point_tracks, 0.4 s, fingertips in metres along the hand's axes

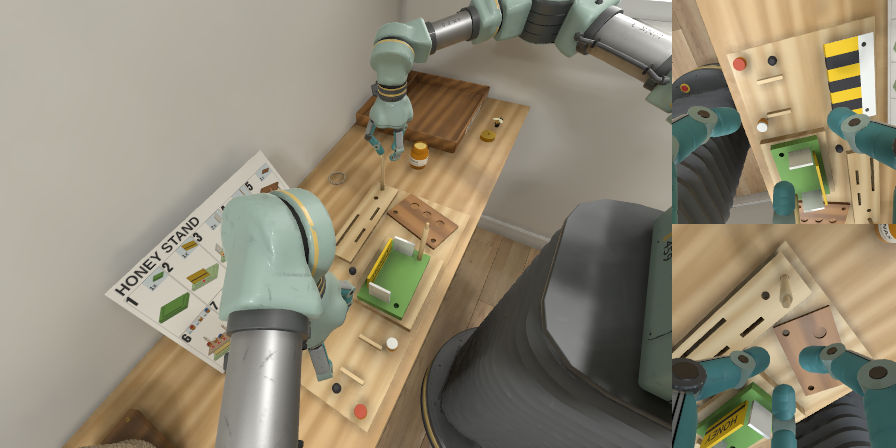R 134 -184 768, 11 60 79, 97 11 -21, 26, tips 0 -20 146, 18 11 146, -18 10 146. L -25 153 437, 9 59 80, -96 -17 24, 70, tips 0 43 147, 37 -21 147, -37 -21 147. Base. Camera 728, -10 -59 -80
0: (390.4, 106.0, 0.673)
1: (379.5, 148.8, 0.773)
2: (397.9, 149.9, 0.763)
3 thumb: (0.000, -0.020, 0.146)
4 index: (0.018, 0.011, 0.146)
5 middle: (-0.018, 0.010, 0.146)
10: (301.9, 297.6, 0.340)
11: (287.9, 323.3, 0.447)
12: (348.0, 339.1, 0.426)
13 thumb: (0.000, 0.043, 0.147)
14 index: (0.037, -0.021, 0.147)
15 middle: (-0.037, -0.021, 0.147)
base: (0.000, 0.000, 0.000)

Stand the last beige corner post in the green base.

0: (383.8, 100.7, 0.707)
1: (374.0, 142.1, 0.807)
2: (391.6, 143.1, 0.798)
3 thumb: (0.000, -0.021, 0.146)
10: (301.8, 297.7, 0.340)
11: (287.9, 323.3, 0.447)
12: (347.9, 339.2, 0.426)
14 index: (0.038, -0.021, 0.147)
15 middle: (-0.038, -0.021, 0.147)
